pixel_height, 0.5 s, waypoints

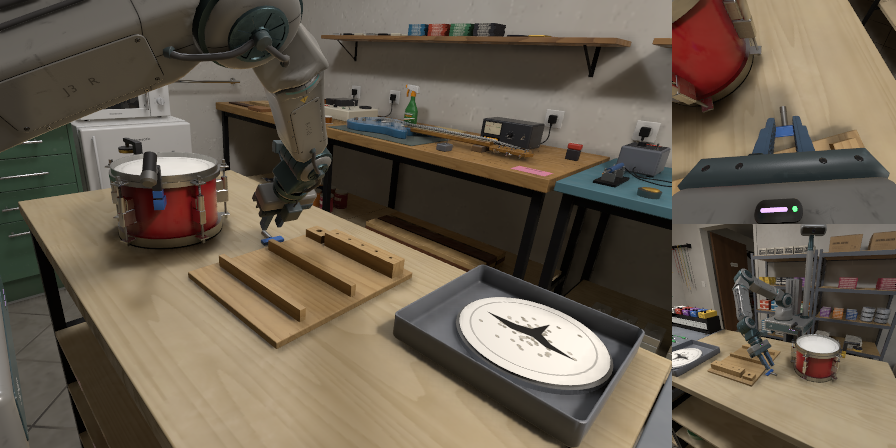R -118 333 819, -34 78 53, 83 -1 55, 24. Base. Camera 381, 2 37 93, 100 -6 0

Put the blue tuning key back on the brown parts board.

R267232015500496500500 B500500500
